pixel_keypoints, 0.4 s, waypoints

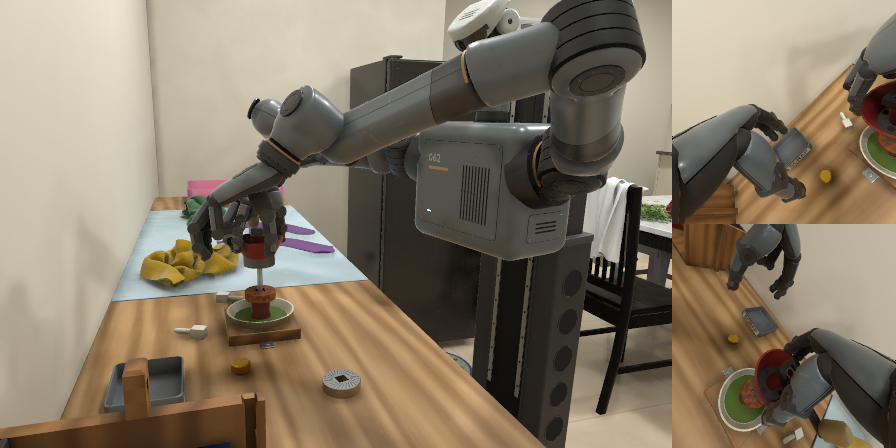R -143 29 902, 0 97 22, -76 14 -63, 80, tips 16 -3 124, 28 96 125, 6 92 125, -13 42 57. L -147 36 733, -2 98 22, 99 -1 12, 76, tips 17 0 123, 28 -93 125, 6 -93 124, -13 -40 67. Base. Camera 1204, 1 -98 -22

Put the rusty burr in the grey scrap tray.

R415380513437472507397480520t502534500i499480501m500486499r500499500 L400415502t500500500i500500500m500500500r500500500 B500500500
